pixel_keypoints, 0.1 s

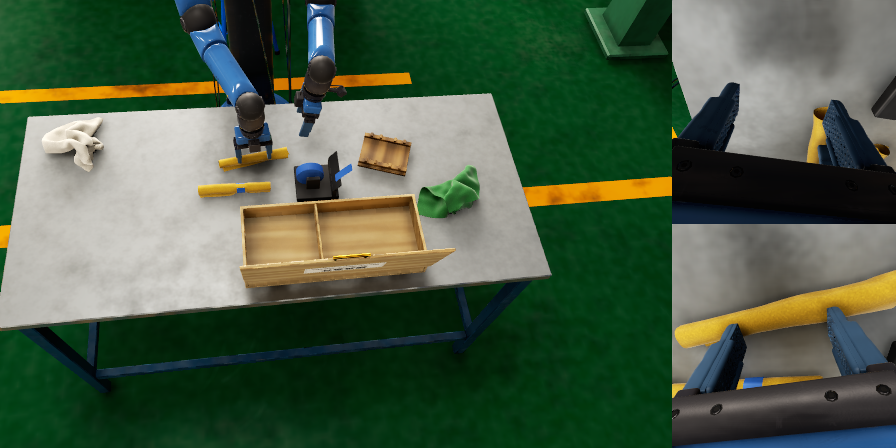R -246 -205 1710, -8 47 88, 97 -16 18, 78. L -100 -313 1738, -28 48 83, 11 88 -47, 80. Base. Camera 2312, 8 -48 -88

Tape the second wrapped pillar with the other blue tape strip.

R416361501402401501434394501 L476307500 B500500500
